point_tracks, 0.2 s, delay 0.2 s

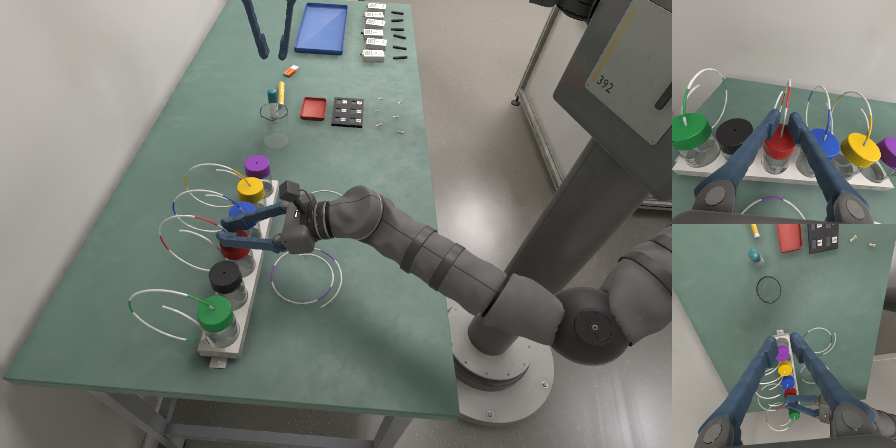R -126 -349 800, -3 64 77, 100 7 -2, 20. L -191 14 707, -96 11 27, 10 -76 64, 13. Camera 1490, 3 -64 -77
0: (266.3, -16.4, 0.708)
1: (262.6, 48.6, 0.801)
2: (282.4, 49.8, 0.800)
10: (289.8, 223.5, 0.674)
11: (229.8, 223.8, 0.718)
12: (224.8, 238.2, 0.697)

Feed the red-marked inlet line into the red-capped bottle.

0: (266.2, -16.5, 0.708)
1: (262.4, 48.5, 0.801)
2: (282.5, 49.8, 0.800)
10: (284.1, 215.9, 0.662)
11: (225.8, 220.3, 0.711)
12: (220.8, 234.9, 0.690)
